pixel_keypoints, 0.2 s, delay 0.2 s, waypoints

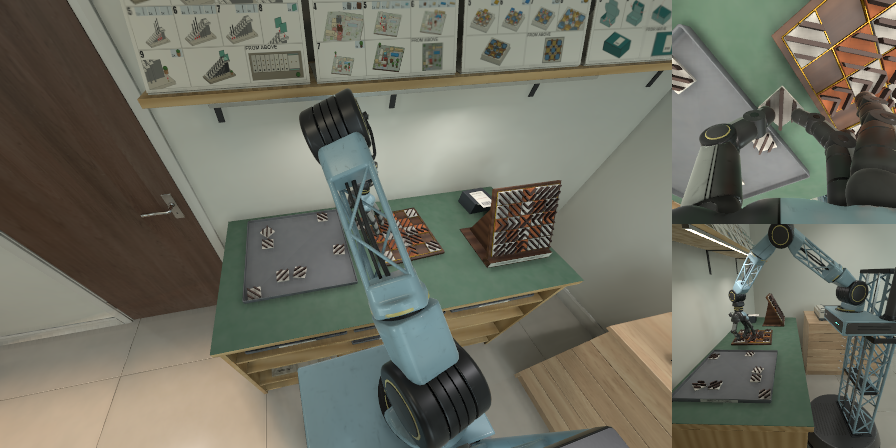R 106 -16 1138, -1 68 73, 92 30 -27, 21, tips 0 -24 176, 30 100 174, 0 20 178, -30 98 176. Base. Head -14 47. Camera 920, 0 -68 -73

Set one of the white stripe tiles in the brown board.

R545454530539483525544484529t500508497i500497501m500488495r500500500 B500500500
